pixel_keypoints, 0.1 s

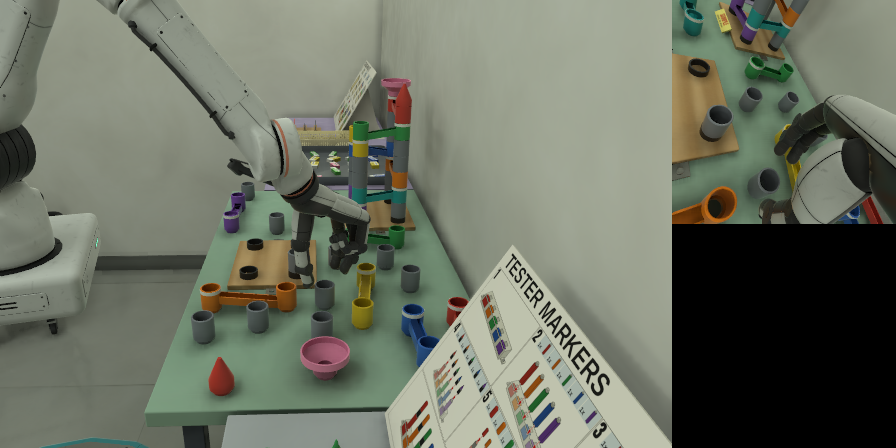R -20 83 1037, -1 92 39, 68 -28 67, 61, tips 22 25 177, 34 108 178, 9 108 178, -14 57 94, -30 55 84. Base. Camera 556, 0 -92 -38

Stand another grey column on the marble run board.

R487484507474585509501565502t500505500i500494500m500495500r500500499l500500500 B500500500
